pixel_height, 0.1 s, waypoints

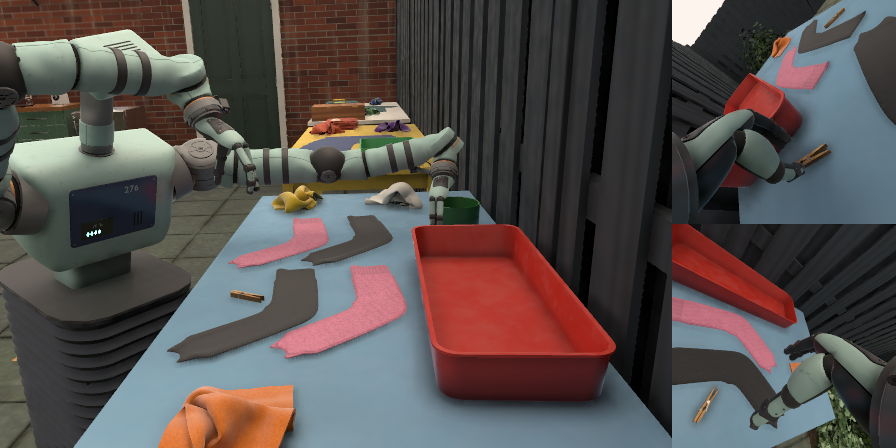R -183 192 915, 0 100 0, 75 0 -66, 81, tips 13 -10 103, 18 89 104, 3 90 105. L 218 369 1193, -2 100 -8, 21 8 97, 32, tips 13 -17 105, 18 -61 105, 4 -62 105. Base. Camera 425, -1 29 96, 100 4 0

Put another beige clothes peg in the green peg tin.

R234182233500500500500 L435227051500500500501t500500500i500500500m500500500 B500501500
